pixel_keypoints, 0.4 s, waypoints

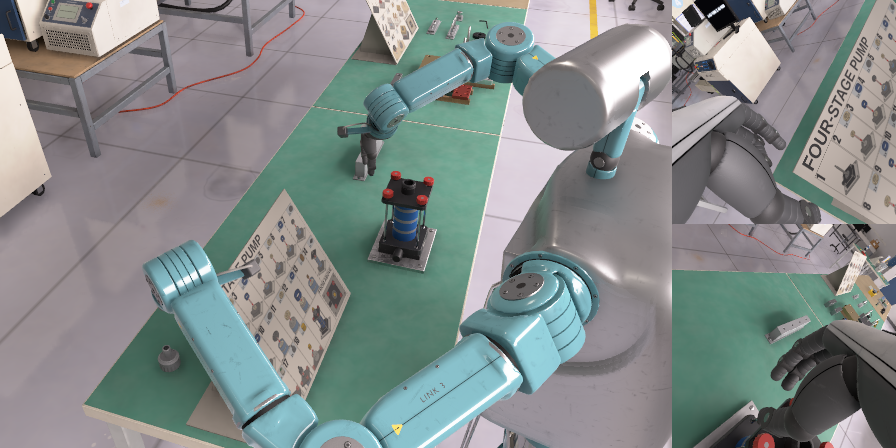R 77 -135 1365, 1 79 61, -5 -61 79, 30, tips 15 24 124, 24 69 125, 6 69 125. L -214 145 909, 11 73 67, 61 49 -62, 44, tips 15 -6 124, 15 -87 125, 6 -44 74. Base. Camera 1783, 0 -79 -62

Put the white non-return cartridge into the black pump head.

R493367478499448479489428480t500500500i500500500m499500500 L335561500367660502349625499t500500500i500500500m500500500 B500500500
